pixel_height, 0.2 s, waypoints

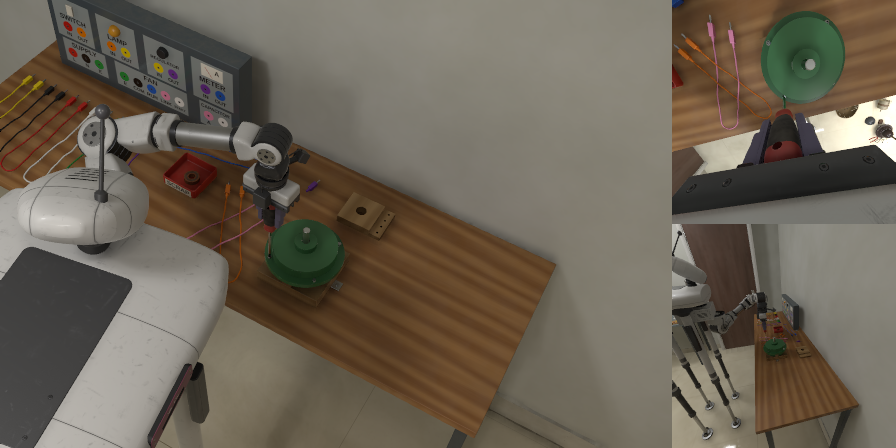R -31 1352 1088, 0 100 0, 85 0 -53, 32. Base. Camera 1569, 6 78 62, 100 -8 0

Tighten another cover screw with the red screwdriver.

R270217215500502500469 B500500500
